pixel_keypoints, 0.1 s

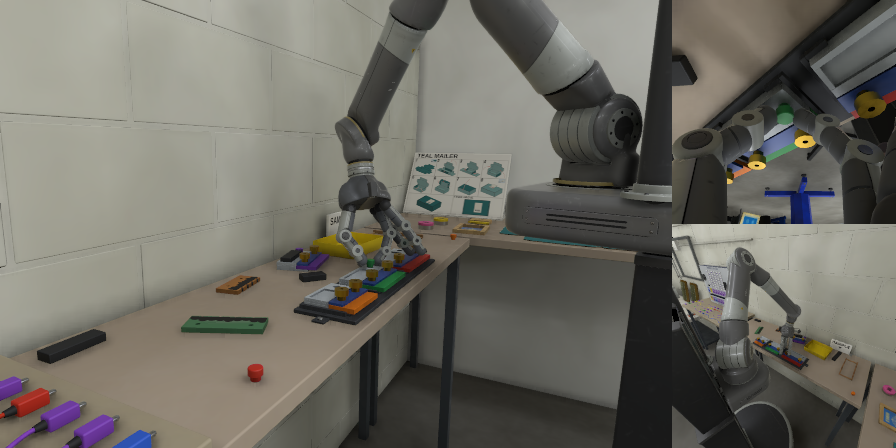R 73 69 992, 9 99 -9, 95 -6 30, 14, tips 0 -19 176, 30 114 166, 0 19 178, -30 111 168. Base. Camera 1085, 1 -99 -17

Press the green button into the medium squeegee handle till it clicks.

R527462499528542501536541497t500503499i500503498m500495498r500500500 B500500500
